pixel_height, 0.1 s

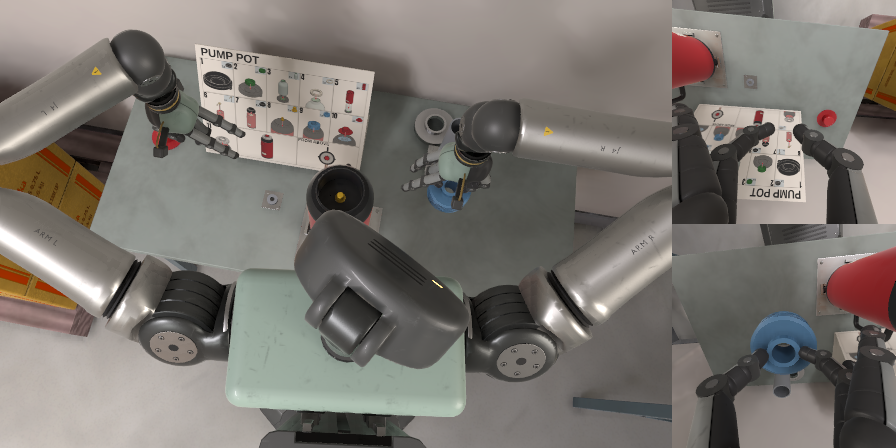R 232 903 363, 1 100 0, -98 1 19, 34, tips 0 -27 144, 23 89 140, 0 25 146, -23 78 145. L -292 892 459, 1 100 1, -98 0 18, 20, tips 0 20 145, 23 -100 131, 0 -18 146, -23 -103 129. Base. Camera 1225, 0 95 30, 100 0 0

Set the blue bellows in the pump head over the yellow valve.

R431177351500500501485t500508498i500500500m500488497r500500500 L188137333500500500501t500500499i500498498m500500500r500500500 B500500500
